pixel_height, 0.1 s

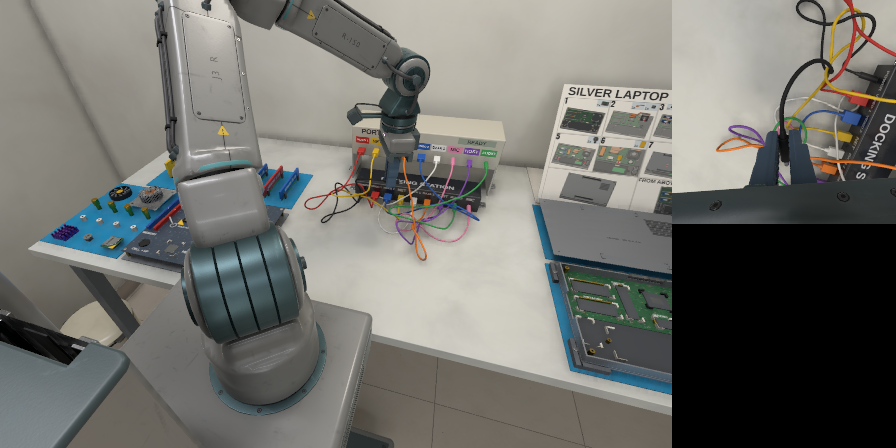R 109 402 627, -4 100 0, -8 0 100, 9. Base. Camera 550, -2 64 77, 100 3 0

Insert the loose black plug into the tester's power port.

R389169147502461492491 B500500500
